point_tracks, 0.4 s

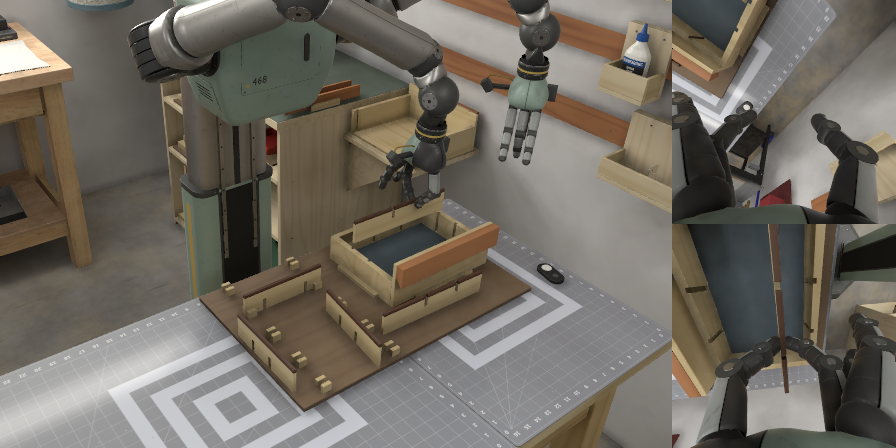R 164 -52 1506, -12 81 57, -61 -52 60, 0, tips 0 -11 144, 23 78 145, 0 6 146, -23 84 143. L 382 -171 1518, -3 84 54, 32 -51 80, 63, tips 0 42 145, 23 -100 131, 0 -39 147, -23 -103 129. Base. Camera 890, 4 -84 -54
0: (425.9, 147.3, 1.438)
1: (417.8, 200.2, 1.500)
2: (411.2, 195.4, 1.512)
3: (0.000, -0.011, 0.144)
4: (0.023, 0.078, 0.145)
5: (0.000, 0.006, 0.146)
6: (-0.023, 0.084, 0.143)
10: (528.6, 86.6, 1.453)
11: (520.7, 132.8, 1.551)
12: (516.2, 149.3, 1.484)
13: (0.000, 0.042, 0.145)
14: (0.023, -0.100, 0.131)
15: (0.000, -0.039, 0.147)
16: (-0.023, -0.103, 0.129)
base: (0.000, 0.000, 0.000)

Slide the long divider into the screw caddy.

0: (424.8, 147.4, 1.443)
1: (416.7, 200.1, 1.506)
2: (410.2, 195.4, 1.518)
3: (0.000, 0.009, 0.133)
5: (0.000, -0.024, 0.126)
6: (-0.023, 0.089, 0.140)
10: (528.4, 86.6, 1.453)
11: (520.6, 132.6, 1.552)
12: (516.0, 149.4, 1.484)
14: (0.023, -0.103, 0.128)
16: (-0.023, -0.103, 0.130)
